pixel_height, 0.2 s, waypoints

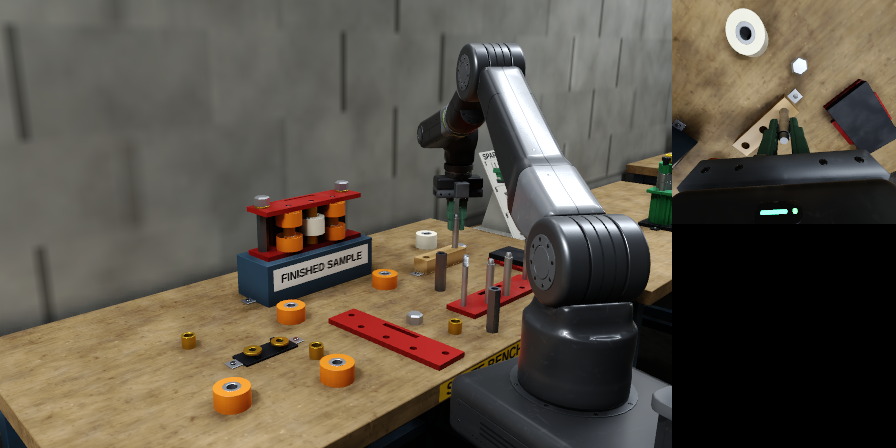R 291 410 1478, 0 100 0, 100 0 7, 15. Base. Camera 504, 0 26 96, 100 1 0

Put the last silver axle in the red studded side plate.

R457210130500500500485
